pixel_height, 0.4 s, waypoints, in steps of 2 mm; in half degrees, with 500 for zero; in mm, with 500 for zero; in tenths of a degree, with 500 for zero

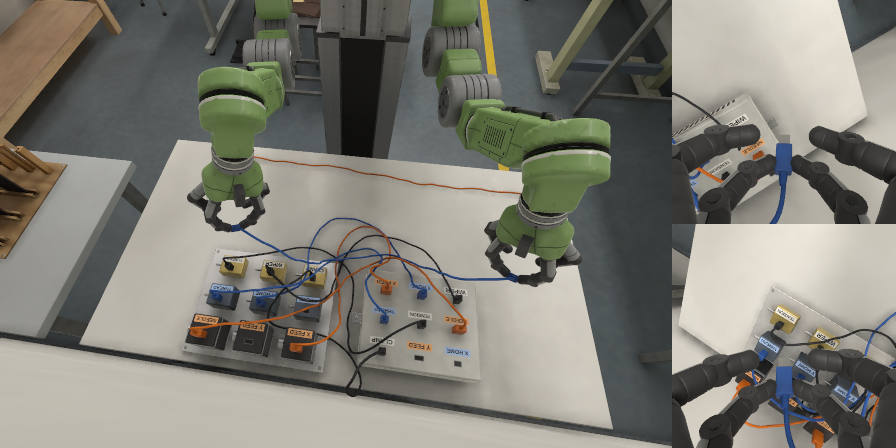R -208 524 292, -28 95 -12, 89 30 35, 36, tips 18 -26 131, 18 26 131, -18 13 146, -18 -13 146. L 302 531 191, 21 96 -17, 77 -27 -58, 36, tips 18 26 130, 18 -26 131, -18 -13 146, -18 13 147. Base. Camera 1580, -2 89 46, 100 3 0

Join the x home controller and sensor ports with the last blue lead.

R266244532475521482500t500500500i500500500m500477489r500524488 L508303532482480523499t500500500i500500500m500524488r500476488 B500500500
